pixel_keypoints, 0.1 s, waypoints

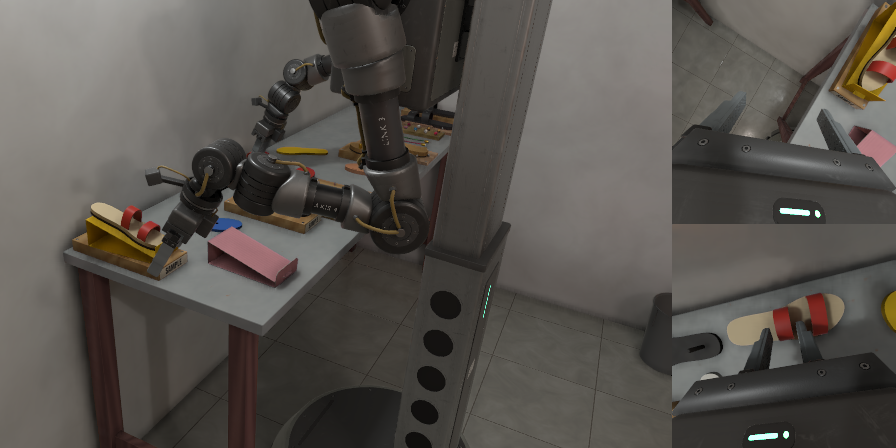R -241 -219 1854, -44 71 54, 43 -37 83, 34. L -303 53 1079, -54 73 42, 11 -43 90, 100. Base. Camera 690, 8 -89 -44

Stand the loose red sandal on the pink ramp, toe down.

R435349502416399502425391502 L361468500
